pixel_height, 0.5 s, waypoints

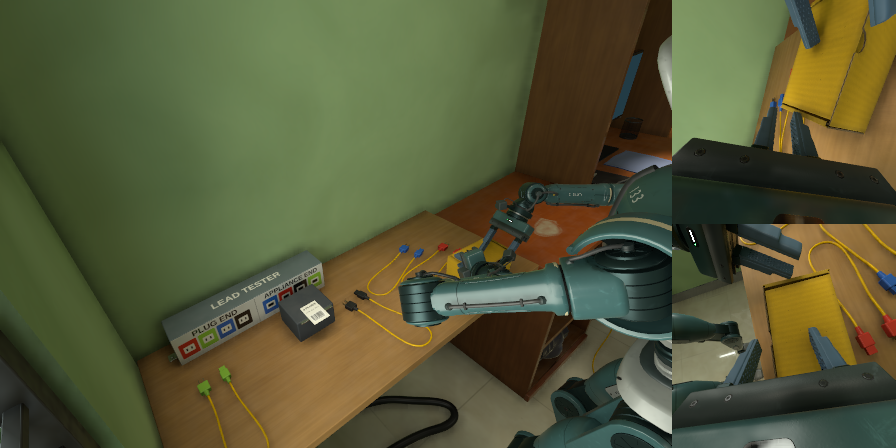R 417 717 886, -55 77 -33, -52 0 85, 66. L 307 708 851, -15 38 91, 28 90 -33, 20. Base. Camera 814, -5 54 84, 100 9 0

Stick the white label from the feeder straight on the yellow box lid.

R494227144502500497434 L440259144498501501506 B500500500
